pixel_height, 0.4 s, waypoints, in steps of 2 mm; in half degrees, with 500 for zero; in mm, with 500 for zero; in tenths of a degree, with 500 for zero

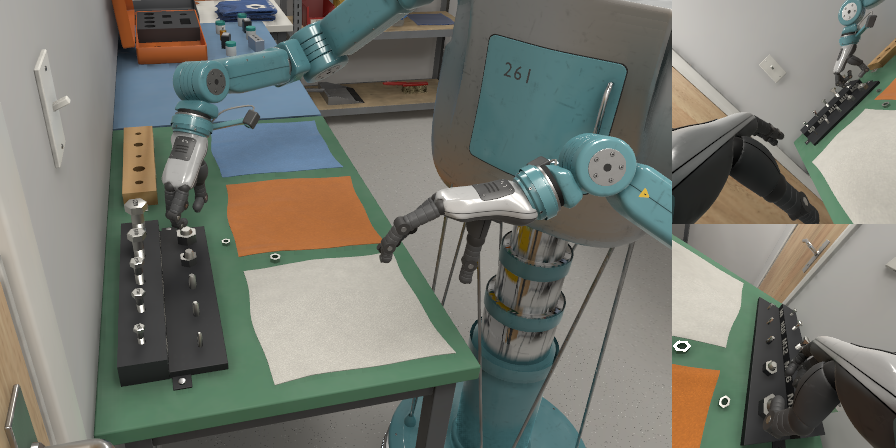R -215 550 873, 0 100 0, -26 0 -96, 21, tips 16 22 107, 17 72 108, 6 43 74. L 128 447 632, -41 91 -6, 90 42 15, 96, tips 15 12 123, 21 -106 124, 4 -106 125. Base. Camera 1430, 2 53 85, 100 -4 0

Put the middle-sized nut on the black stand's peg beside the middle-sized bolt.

R189198440500510499499t500501500i500499500m500500500 L427261491 B500500500
